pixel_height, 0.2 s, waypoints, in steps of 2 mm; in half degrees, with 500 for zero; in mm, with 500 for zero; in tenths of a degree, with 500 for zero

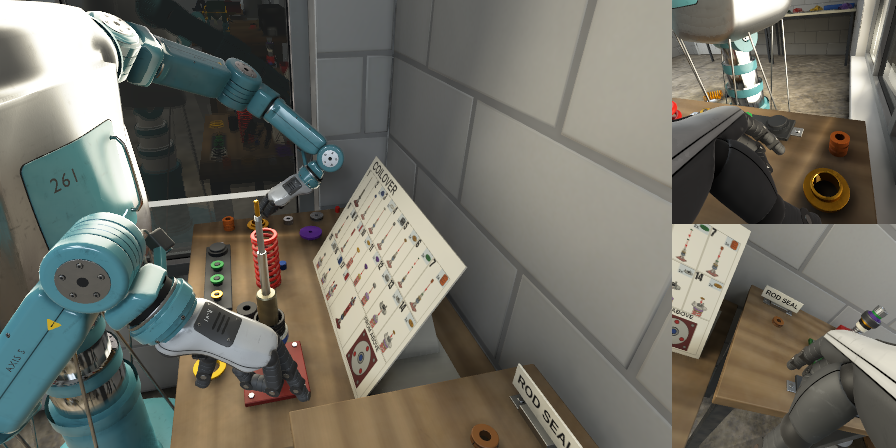R -95 409 328, 2 99 14, 99 0 -16, 72, tips 15 -12 123, 16 105 124, 6 44 74. L -177 561 1008, -45 81 36, 63 0 78, 50, tips 15 -3 124, 15 -90 125, 6 -44 74. Base. Camera 1329, 0 51 86, 100 0 0

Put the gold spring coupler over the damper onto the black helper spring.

R252385460500500500499t500500500i500500500m500500500 L269211382500500500500t500500500i500500500m499500500 B500500500
